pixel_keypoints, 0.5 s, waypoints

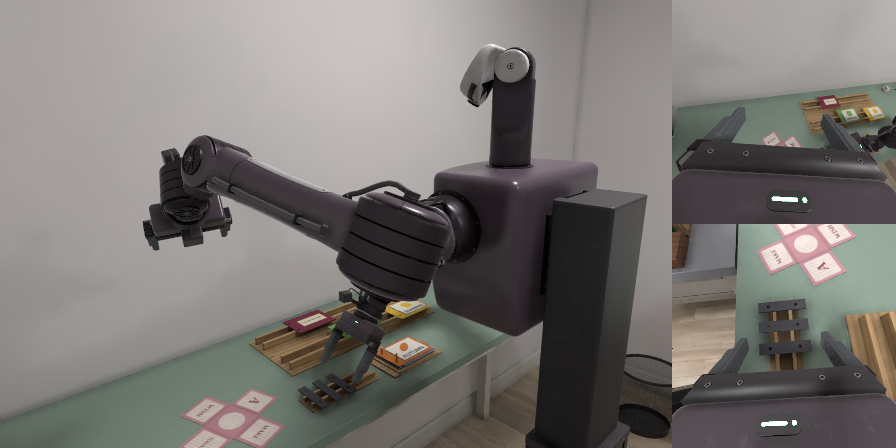R 11 330 1090, -47 86 -19, -63 -17 76, 105. L -265 22 856, -25 35 90, 93 -19 33, 110. Base. Camera 648, -3 -97 -25

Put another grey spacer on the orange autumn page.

R527659505 L352480500390506500317528500 B500500500
